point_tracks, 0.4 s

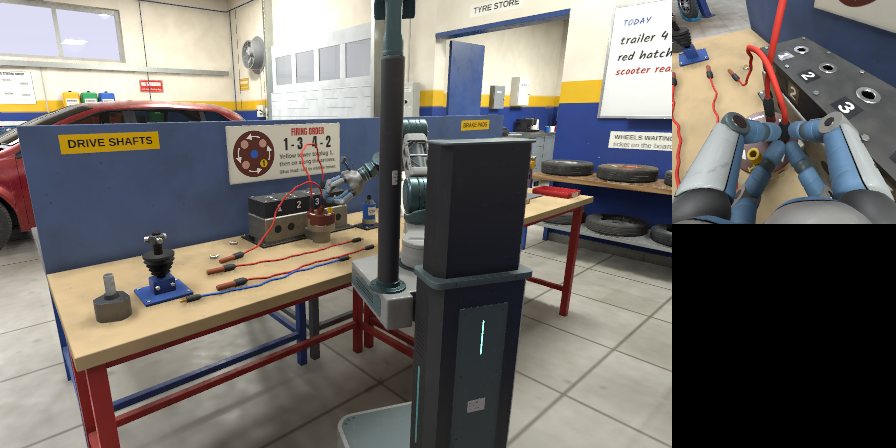R -33 -102 1675, -83 55 2, 28 39 88, 12, tips 0 -18 154, 20 0 155, 0 13 152, -10 0 150. Base. Camera 500, -1 -97 -26
0: (351.7, 180.8, 1.672)
1: (325.4, 195.6, 1.661)
2: (327.8, 199.2, 1.689)
3: (0.000, -0.018, 0.154)
4: (0.020, 0.000, 0.155)
5: (0.000, 0.013, 0.152)
6: (-0.010, 0.000, 0.150)
base: (0.000, 0.000, 0.000)

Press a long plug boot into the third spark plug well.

0: (358.2, 173.9, 1.653)
1: (331.3, 188.4, 1.629)
2: (335.5, 194.6, 1.684)
3: (0.000, -0.031, 0.157)
4: (0.032, 0.000, 0.157)
5: (0.000, 0.030, 0.156)
6: (-0.030, 0.000, 0.156)
